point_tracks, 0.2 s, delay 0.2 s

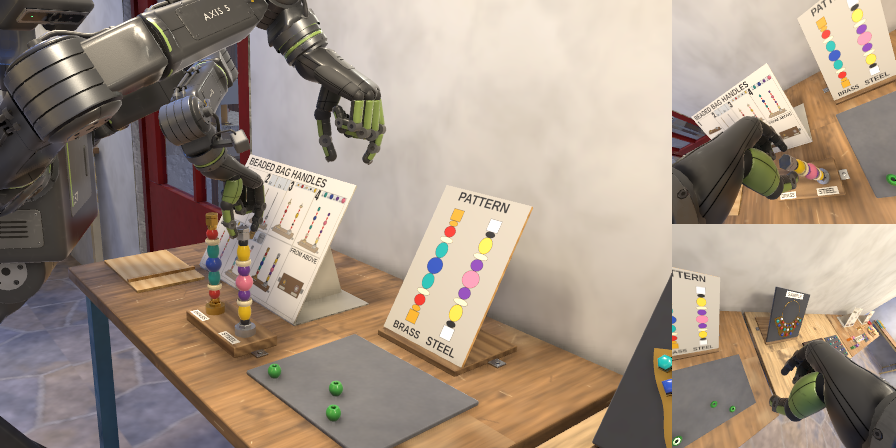R 18 -95 872, -2 96 28, 97 9 -22, 20, tips 15 22 125, 15 72 125, 6 43 73, -10 40 66, -21 39 59. L -160 6 1143, 0 96 27, -60 21 -77, 20, tips 15 -22 124, 15 -71 125, 6 -43 74, -10 -41 66, -22 -39 59. Base. Camera 547, 2 -96 -27
0: (351.3, 59.0, 0.839)
1: (333.8, 150.6, 0.876)
2: (363.2, 152.6, 0.867)
3: (0.015, 0.022, 0.125)
4: (0.015, 0.072, 0.125)
5: (0.006, 0.043, 0.073)
6: (-0.010, 0.040, 0.066)
7: (-0.021, 0.039, 0.059)
10: (240.6, 158.8, 1.111)
11: (235.0, 229.2, 1.127)
12: (251.4, 224.2, 1.158)
13: (0.015, -0.022, 0.124)
14: (0.015, -0.071, 0.125)
15: (0.006, -0.043, 0.074)
16: (-0.010, -0.041, 0.066)
17: (-0.022, -0.039, 0.059)
base: (0.000, 0.000, 0.000)

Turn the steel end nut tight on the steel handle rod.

0: (350.4, 58.7, 0.837)
1: (333.1, 150.5, 0.875)
2: (362.5, 152.5, 0.866)
3: (0.015, 0.022, 0.124)
5: (0.006, 0.043, 0.074)
10: (239.2, 159.4, 1.109)
11: (237.0, 230.4, 1.123)
12: (246.0, 224.2, 1.160)
13: (0.015, -0.021, 0.124)
15: (0.006, -0.043, 0.075)
17: (-0.021, -0.039, 0.059)
